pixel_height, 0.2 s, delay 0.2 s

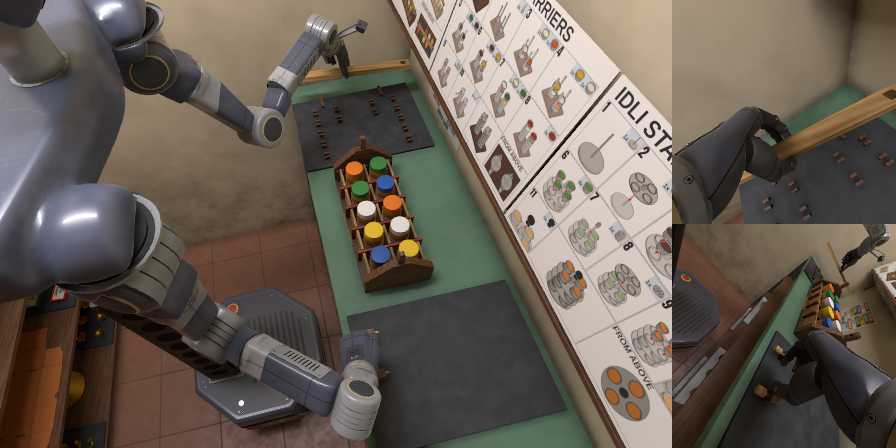R 2 877 202, 25 97 5, -20 0 98, 14, tips 15 27 124, 15 68 125, 6 43 73, -10 40 66, -22 39 59. L -22 811 1060, 24 97 -3, 8 -5 -100, 25, tips 16 -27 124, 24 -67 125, 6 -67 125, -10 -41 58, -21 -40 53. Base. Camera 944, -5 85 52, 100 6 0

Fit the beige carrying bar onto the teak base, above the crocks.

R362359067500500500501t500498501i500500501m500500500r500500501l500500500 L340064187492535494485t501489497i499505499m500507498r499499499l500500499 B500500500
